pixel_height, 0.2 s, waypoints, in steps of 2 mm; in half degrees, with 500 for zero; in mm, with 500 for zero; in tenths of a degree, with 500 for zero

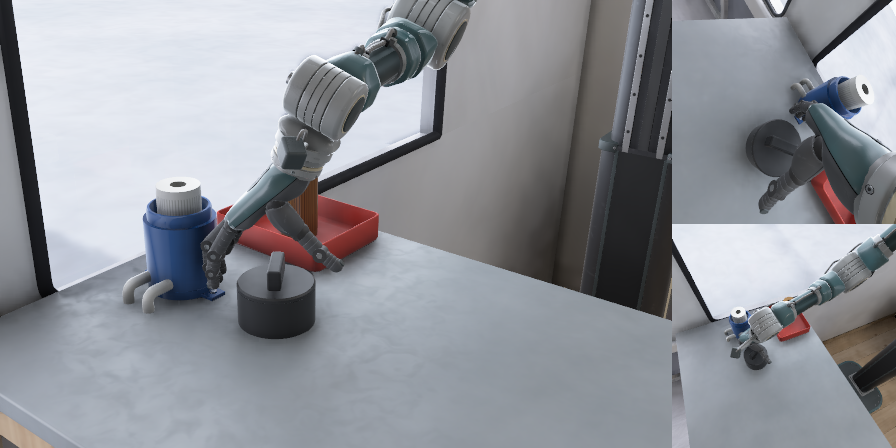R -65 425 819, 23 97 -4, -95 24 19, 96, tips 15 -29 113, 21 121 114, 4 123 115, -12 122 112, -28 116 94. Base. Camera 1298, 1 40 92, 100 -2 0

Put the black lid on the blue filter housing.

R274293426500501500500t500502502i500495504m500495504r500496503l500495504 B500500500
